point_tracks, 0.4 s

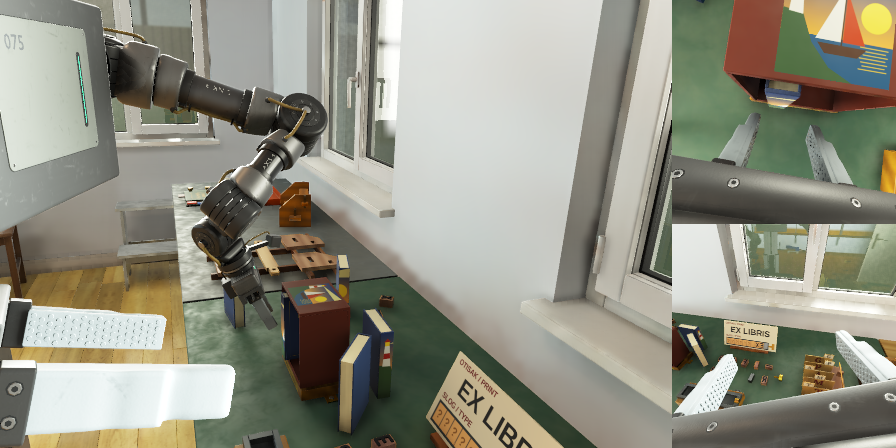R -88 69 254, 83 16 54, 54 2 -84, 110. L -138 186 991, 40 83 39, 26 30 -92, 52. Camera 611, 2 -96 -29
0: (-147.3, 348.9, 0.189)
1: (140.2, 329.1, 0.308)
2: (205.0, 393.7, 0.199)
10: (239.3, 267.4, 0.945)
11: (269.7, 322.9, 0.958)
12: (265.0, 306.1, 1.024)

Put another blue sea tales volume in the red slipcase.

0: (-146.5, 345.9, 0.190)
1: (140.1, 327.6, 0.309)
2: (203.8, 391.0, 0.200)
10: (229.3, 246.3, 0.990)
11: (251.7, 303.3, 0.996)
12: (255.0, 287.0, 1.064)
